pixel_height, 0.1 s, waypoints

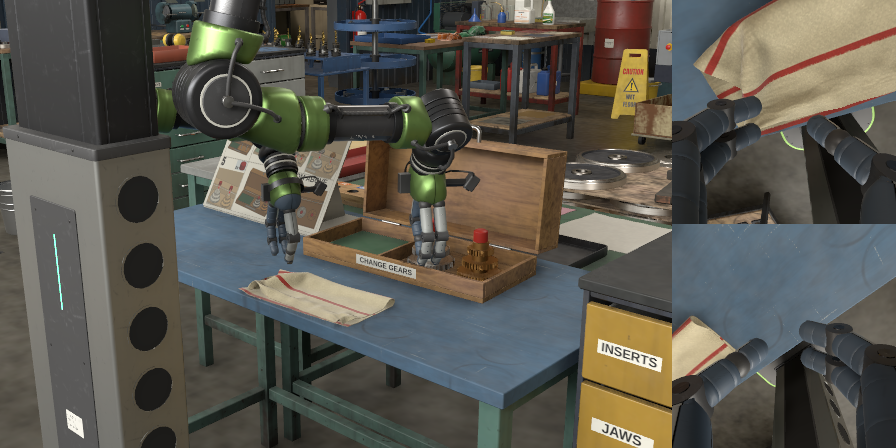R 139 449 1341, 0 100 0, 21 0 -98, 24, tips 0 -21 145, 12 20 147, -12 20 146. L -103 514 1549, -2 100 2, 37 2 -93, 34, tips 0 26 145, 12 -25 146, -12 -25 147. Base. Camera 600, 0 29 96, 100 1 0

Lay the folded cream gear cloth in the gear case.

R457236181498516499501t500500500i500501500m500500500 L300251090500469498501t500500500i500500500m500499500 B500500500
